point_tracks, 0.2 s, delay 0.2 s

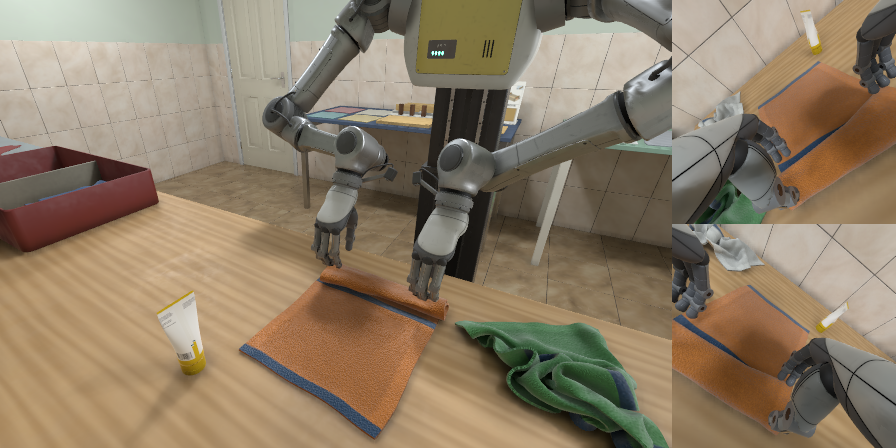R 15 65 755, 9 83 55, -55 50 -67, 45, tips 14 20 134, 25 81 135, 7 81 135, -11 82 131. L 177 111 659, 9 83 55, 55 -50 67, 44, tips 14 -21 134, 25 -81 136, 6 -81 135, -11 -81 132. Base. Camera 473, -1 -89 -45
0: (336.9, 206.2, 0.688)
1: (349.1, 244.2, 0.776)
2: (333.5, 260.5, 0.733)
3: (0.014, 0.020, 0.134)
4: (0.025, 0.081, 0.135)
5: (0.007, 0.081, 0.135)
6: (-0.011, 0.082, 0.131)
10: (429.9, 229.8, 0.592)
11: (431.6, 270.3, 0.680)
12: (419.4, 290.5, 0.637)
13: (0.014, -0.021, 0.134)
14: (0.025, -0.081, 0.136)
15: (0.006, -0.081, 0.135)
16: (-0.011, -0.081, 0.132)
base: (0.000, 0.000, 0.000)

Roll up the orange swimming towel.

0: (340.9, 203.7, 0.699)
1: (350.8, 243.6, 0.784)
2: (335.4, 258.4, 0.739)
3: (0.014, 0.021, 0.134)
5: (0.006, 0.081, 0.135)
6: (-0.011, 0.081, 0.131)
10: (432.7, 227.0, 0.603)
11: (432.6, 269.5, 0.688)
12: (420.7, 288.2, 0.643)
13: (0.014, -0.020, 0.134)
